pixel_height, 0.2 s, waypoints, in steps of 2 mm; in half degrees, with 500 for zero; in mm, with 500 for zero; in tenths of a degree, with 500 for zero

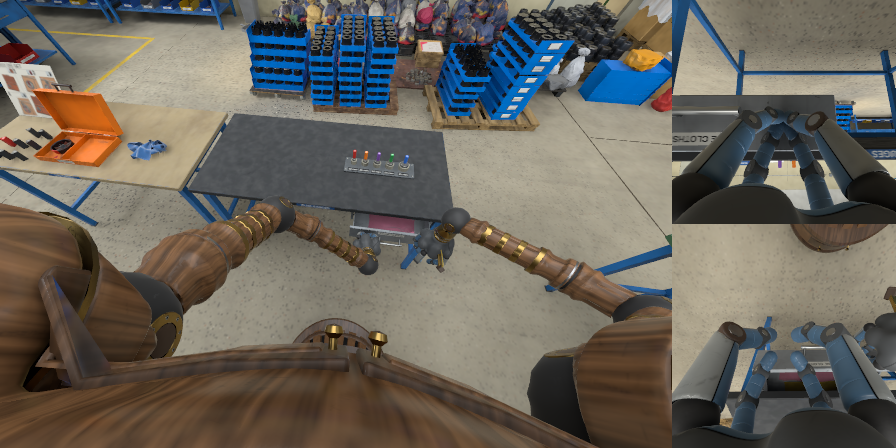R 367 875 360, 0 100 0, -59 0 81, 36, tips 0 -28 179, 28 0 179, 0 28 179, -28 0 179. L 151 1015 516, 10 65 75, -77 53 -36, 1, tips 0 11 181, 13 1 181, 1 -10 181, -10 0 180. Base. Camera 1742, 0 86 51, 100 0 0

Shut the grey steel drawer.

R423254434500500500501t500499500i500500501m500501500r500500500 L366228364500501499499t500493496i492500496m500508496r507498496 B500500500
